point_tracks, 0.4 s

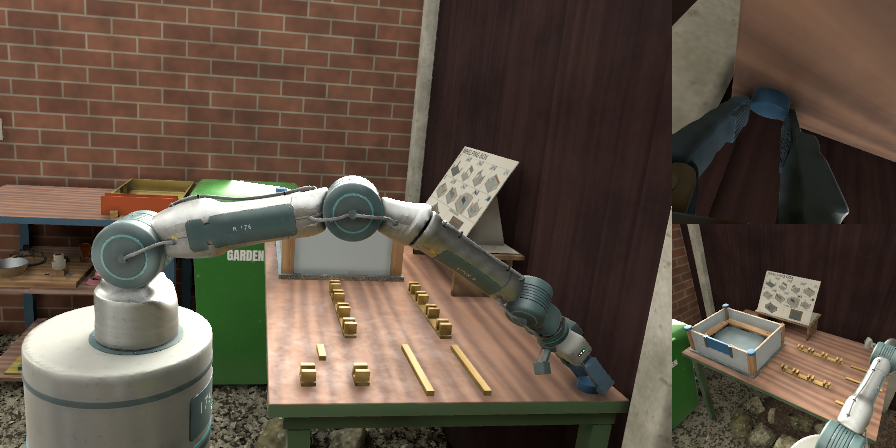R 515 309 1157, 62 65 43, -38 -23 90, 42. Base. Camera 1312, 7 -97 -23
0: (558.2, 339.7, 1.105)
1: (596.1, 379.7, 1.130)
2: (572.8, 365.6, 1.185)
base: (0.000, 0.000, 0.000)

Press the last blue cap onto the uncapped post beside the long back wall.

0: (555.3, 328.7, 1.111)
1: (589.8, 367.7, 1.142)
2: (570.1, 355.9, 1.188)
